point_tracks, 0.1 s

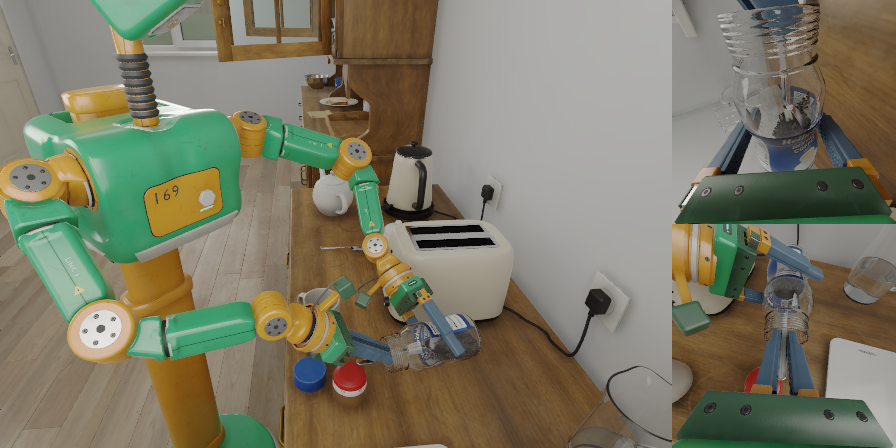R 83 220 659, 76 40 51, 30 48 -82, 10. L 192 226 675, 49 78 -39, -16 52 84, 73. Camera 1419, 1 -87 -49
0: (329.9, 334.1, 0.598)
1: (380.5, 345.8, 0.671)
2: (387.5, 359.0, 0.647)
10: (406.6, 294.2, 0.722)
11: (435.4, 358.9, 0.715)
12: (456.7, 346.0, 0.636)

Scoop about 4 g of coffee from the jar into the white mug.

0: (320.2, 341.9, 0.602)
1: (377.1, 350.1, 0.667)
2: (381.7, 359.2, 0.650)
10: (406.4, 293.5, 0.722)
11: (436.2, 357.6, 0.710)
12: (455.4, 345.9, 0.640)
